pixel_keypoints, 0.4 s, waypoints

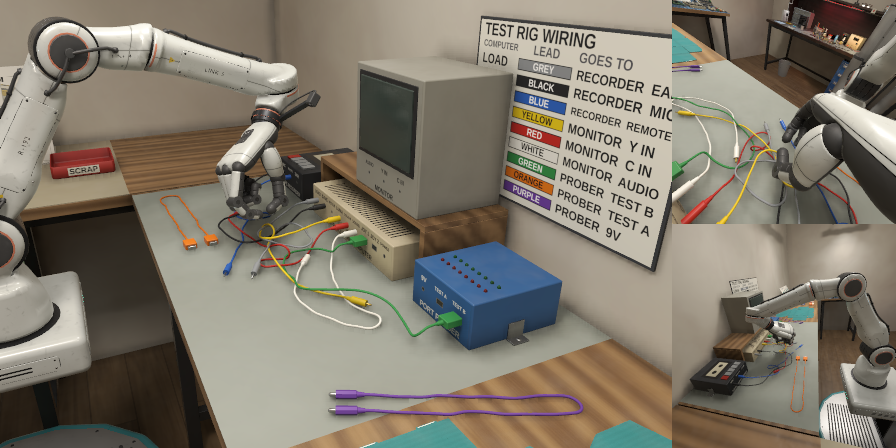R -140 -11 1142, 24 96 13, -70 26 -67, 3, tips 24 49 154, 25 85 157, 9 62 105, -14 57 94, -30 55 84. Base. Camera 519, 0 -92 -40

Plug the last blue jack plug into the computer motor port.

R400413488411504479403505489t499499500i500500499m500500500r500500500l500500500
